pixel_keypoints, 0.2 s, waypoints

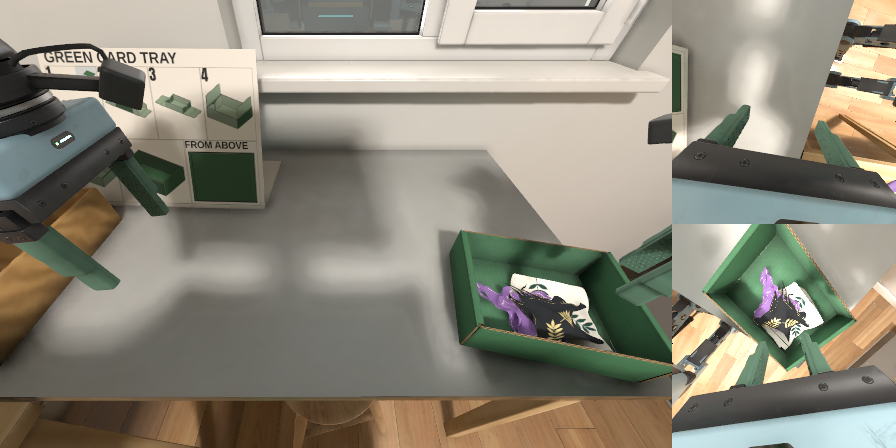R 331 57 279, -9 66 75, 67 -52 53, 45. L -216 14 268, 13 71 70, 1 70 -71, 91. Base. Head 0 46. Camera 1156, 0 -70 -72

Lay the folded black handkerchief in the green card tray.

R895383480775559476781501497 L182354506261586502321468502 B500500500 E500497
